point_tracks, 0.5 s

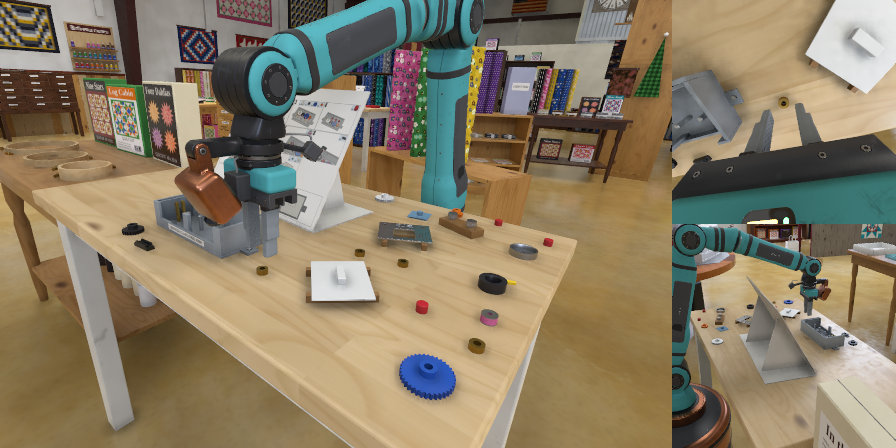R -111 29 540, -4 93 37, 72 28 -64, 32. Base. Camera 277, 4 -93 -36
0: (257.3, 163.0, 0.497)
1: (250.7, 237.2, 0.557)
2: (271.0, 248.1, 0.524)
base: (0.000, 0.000, 0.000)

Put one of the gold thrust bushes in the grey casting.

0: (258.3, 167.5, 0.499)
1: (251.3, 241.0, 0.559)
2: (271.6, 252.1, 0.526)
